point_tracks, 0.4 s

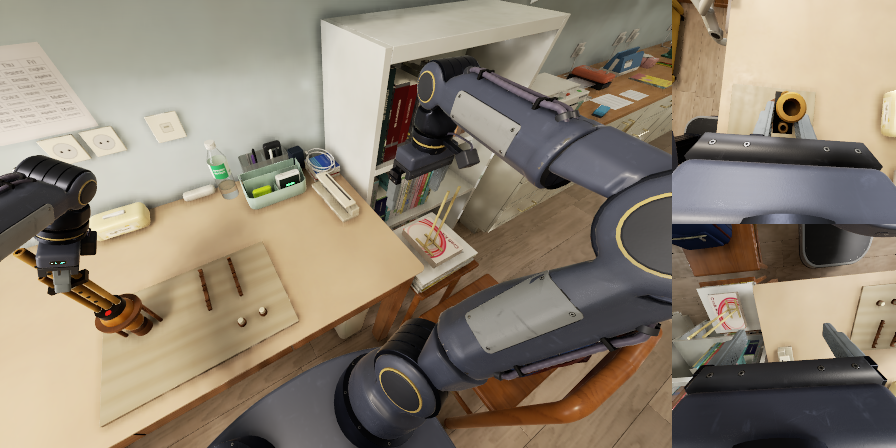R 169 -66 555, 0 66 76, -87 37 -32, 110. L -527 106 494, -46 76 47, -50 -66 56, 27. Base. Camera 1479, 0 -65 -76
0: (427.8, 143.6, 0.464)
1: (435.0, 183.2, 0.576)
2: (388.5, 202.9, 0.534)
10: (60.1, 232.2, 0.438)
11: (64.1, 268.7, 0.508)
12: (61.8, 287.6, 0.481)
base: (0.000, 0.000, 0.000)

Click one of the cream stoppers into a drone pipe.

0: (427.8, 143.6, 0.464)
1: (435.0, 183.3, 0.576)
2: (388.5, 203.0, 0.534)
10: (60.3, 232.4, 0.438)
11: (64.8, 263.9, 0.515)
12: (61.3, 293.3, 0.474)
